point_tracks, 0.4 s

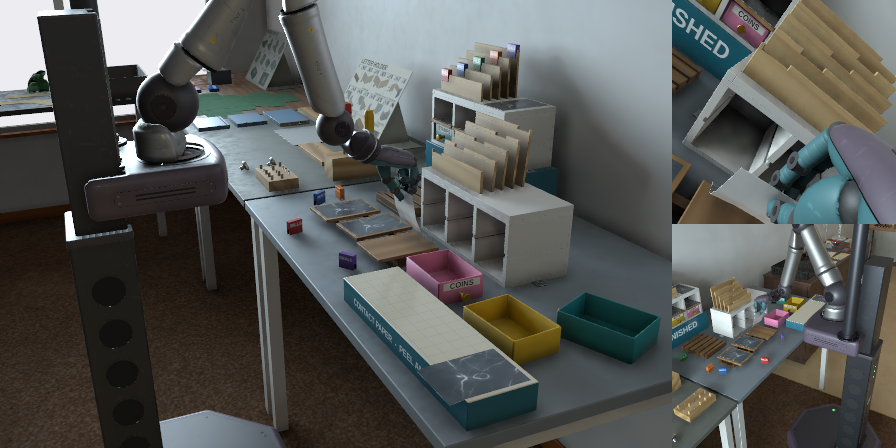R 146 -66 1502, 25 86 45, 89 -39 24, 0, tips 15 40 124, 23 52 126, 6 52 124, -10 43 56, -22 41 51. Base. Camera 630, -3 -93 -36
0: (389.9, 142.7, 1.448)
1: (397.9, 194.5, 1.500)
2: (405.9, 191.0, 1.505)
3: (0.015, 0.040, 0.124)
4: (0.023, 0.052, 0.126)
5: (0.006, 0.052, 0.124)
6: (-0.010, 0.043, 0.056)
7: (-0.022, 0.041, 0.051)
base: (0.000, 0.000, 0.000)

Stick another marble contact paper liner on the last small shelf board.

0: (381.3, 169.7, 1.462)
1: (380.2, 222.5, 1.506)
2: (388.4, 220.5, 1.512)
3: (0.015, 0.047, 0.122)
4: (0.023, 0.048, 0.125)
5: (0.006, 0.049, 0.123)
7: (-0.022, 0.042, 0.051)
